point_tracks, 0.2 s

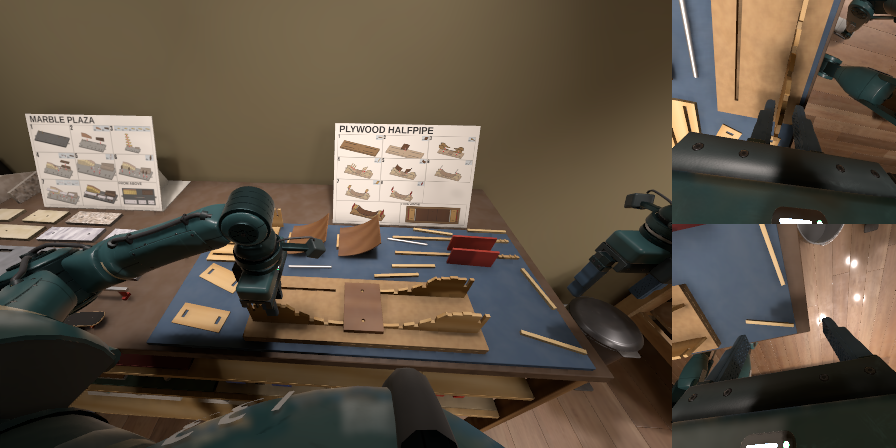R 477 115 431, 1 76 65, 100 2 -4, 96. L -115 146 460, 0 75 66, -6 66 -75, 24. Base. Head 15 41. Camera 1383, 0 -75 -66
0: (667.3, 239.8, 0.352)
1: (573.0, 287.4, 0.433)
2: (642.3, 289.6, 0.429)
10: (260.9, 258.9, 0.381)
11: (270.4, 311.8, 0.444)
12: (276.1, 290.6, 0.477)
base: (0.000, 0.000, 0.000)
head: (0.255, 0.724)

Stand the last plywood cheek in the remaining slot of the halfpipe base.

0: (667.4, 239.8, 0.352)
1: (573.0, 287.5, 0.433)
2: (642.3, 289.7, 0.428)
10: (256.5, 242.0, 0.372)
11: (266.8, 298.5, 0.435)
12: (272.9, 277.8, 0.468)
